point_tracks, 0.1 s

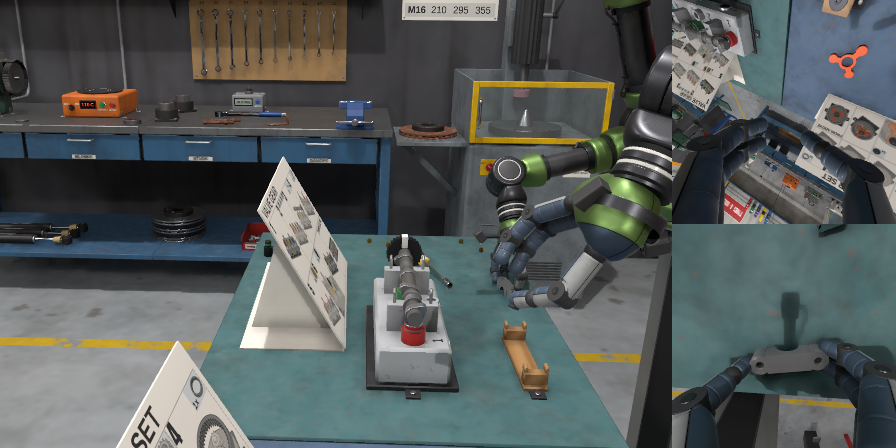R 376 133 1400, -1 95 31, -14 -31 94, 69, tips 0 -41 145, 12 46 147, -12 45 147. L 188 55 661, -61 56 56, -4 68 -73, 36, tips 0 27 145, 12 -26 146, -12 -26 146. Base. Camera 585, 1 -95 -32
0: (512.7, 231.9, 1.362)
1: (515.7, 292.4, 1.358)
2: (499.8, 275.9, 1.442)
3: (0.000, -0.041, 0.145)
4: (0.012, 0.046, 0.147)
5: (-0.012, 0.045, 0.147)
10: (616.9, 209.2, 0.593)
11: (522.1, 296.9, 0.641)
12: (513.1, 256.6, 0.681)
13: (0.000, 0.027, 0.145)
14: (0.012, -0.026, 0.146)
15: (-0.012, -0.026, 0.146)
base: (0.000, 0.000, 0.000)

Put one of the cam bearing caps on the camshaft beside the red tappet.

0: (510.2, 219.4, 1.351)
1: (509.0, 278.9, 1.355)
2: (494.5, 265.2, 1.424)
3: (0.000, -0.025, 0.142)
4: (0.012, 0.030, 0.146)
5: (-0.012, 0.030, 0.146)
10: (616.9, 209.2, 0.593)
11: (522.2, 297.0, 0.640)
12: (513.1, 256.5, 0.681)
13: (0.000, 0.026, 0.145)
14: (0.012, -0.026, 0.147)
